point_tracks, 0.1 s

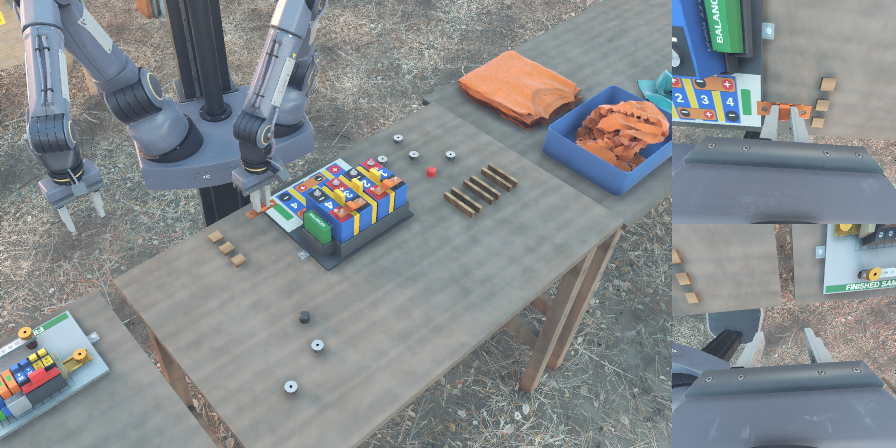R -534 -14 1395, 1 70 72, -76 47 -45, 57. L -178 -48 1562, -1 69 72, -76 46 -45, 15. Base. Camera 1213, 0 -69 -72
0: (67.4, 174.3, 1.309)
1: (100.9, 208.3, 1.412)
2: (67.1, 225.0, 1.378)
10: (256.3, 164.7, 1.475)
11: (254.3, 206.2, 1.554)
12: (266.2, 199.6, 1.570)
base: (0.000, 0.000, 0.000)

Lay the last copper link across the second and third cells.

0: (67.2, 174.1, 1.309)
1: (100.7, 208.2, 1.412)
2: (66.9, 224.9, 1.378)
10: (275.7, 152.5, 1.475)
11: (275.7, 193.1, 1.557)
12: (282.4, 189.4, 1.566)
base: (0.000, 0.000, -0.001)
